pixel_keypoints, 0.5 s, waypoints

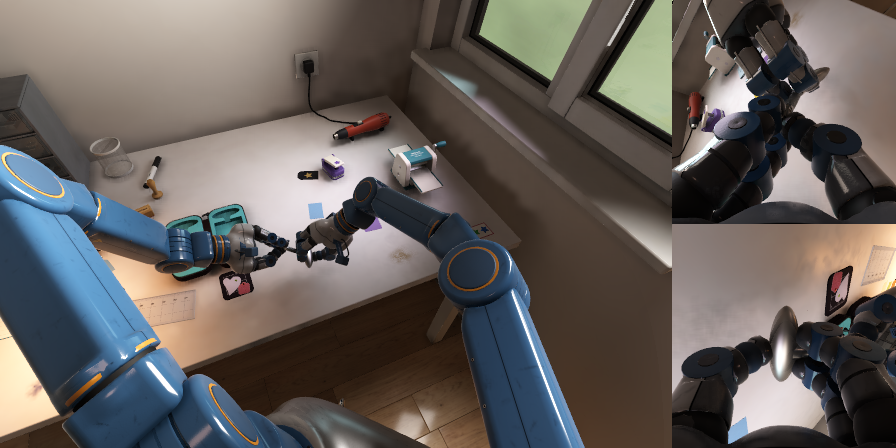R -60 68 833, -65 56 52, -74 -33 -58, 15, tips 0 -20 115, 16 18 117, -16 17 116. L -138 53 801, 82 0 58, 1 100 -2, 0, tips 0 8 116, 18 -8 120, -16 -4 118. Camera 753, 0 -64 -77

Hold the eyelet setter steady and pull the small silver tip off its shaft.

R507499500478543495470539505t500514492i500487493m502488493 L387535498t501493496i494506497m500503499
